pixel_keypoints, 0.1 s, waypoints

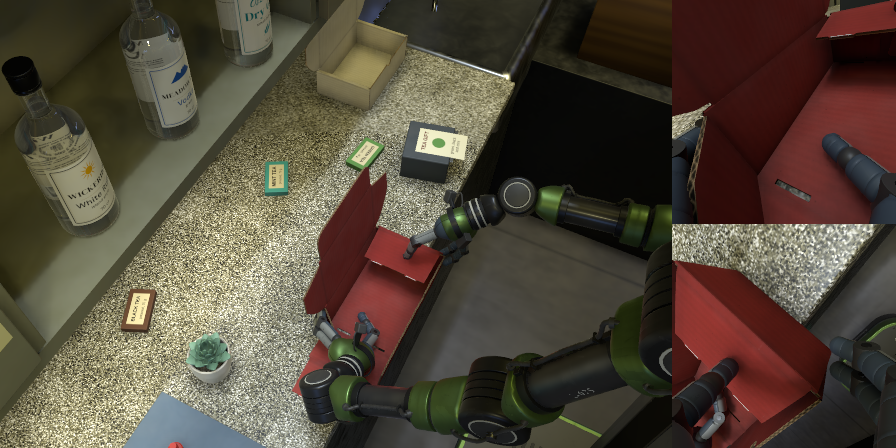R 195 65 1449, -41 54 73, 89 6 45, 77, tips 0 -48 145, 12 46 147, -12 47 147. L 15 187 1411, -13 -57 81, 94 19 28, 65, tips 0 41 145, 12 -40 146, -12 -40 146. Base. Camera 1287, 0 -58 -82

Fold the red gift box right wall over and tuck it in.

R621501507568544502605537512t500495500i500502500m500503500 L517701504528643505487633503t500510500i500504500m500500500 B500500500
